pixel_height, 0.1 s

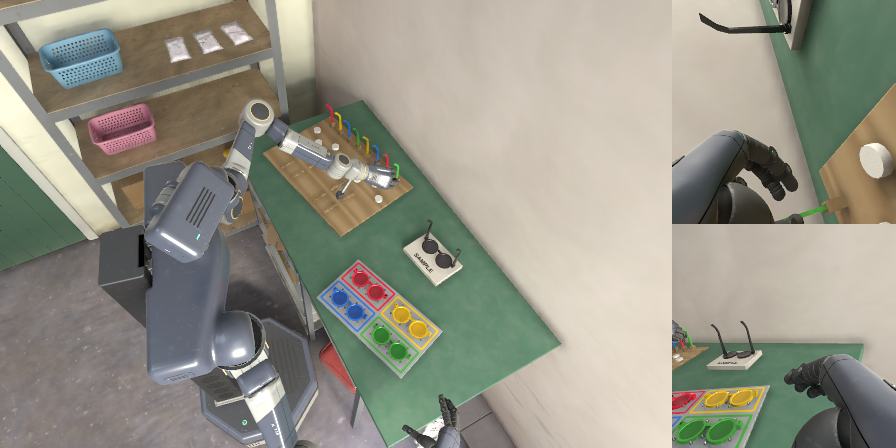R 225 1144 185, -30 59 75, 80 -27 53, 96, tips 15 -12 123, 21 106 124, 4 106 125, -13 107 122, -28 104 102. L 189 1180 984, 44 61 65, -83 0 56, 19, tips 15 -30 124, 24 -64 125, 6 -64 125, -10 -40 66, -21 -39 60. Base. Camera 1274, 0 83 55, 100 0 0

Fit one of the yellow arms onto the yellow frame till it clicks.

R424414130 L380168099510513492499t500500500i500501500m500500500r500500500l500500500 B500500500
